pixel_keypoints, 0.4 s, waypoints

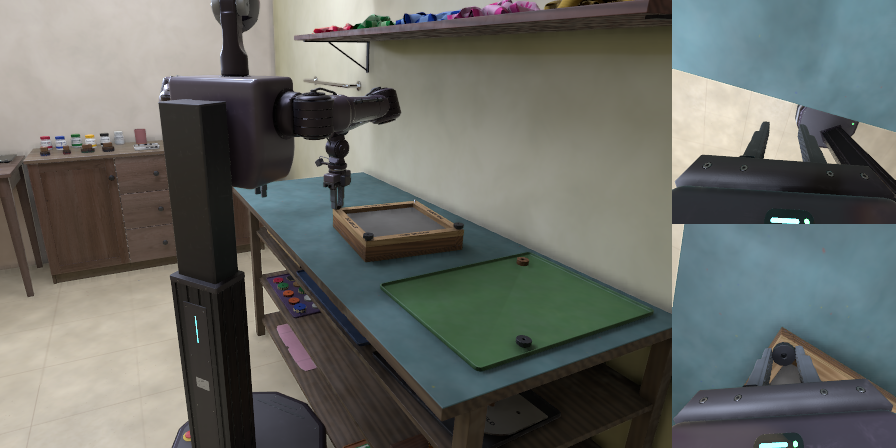R 5 -73 1736, 0 94 34, 57 -28 77, 32. L -285 -119 1788, 0 94 34, 58 27 -77, 40. Base. Camera 608, 0 -94 -34

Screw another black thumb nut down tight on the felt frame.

R500421500491470510509468489 L423405500 B500500500
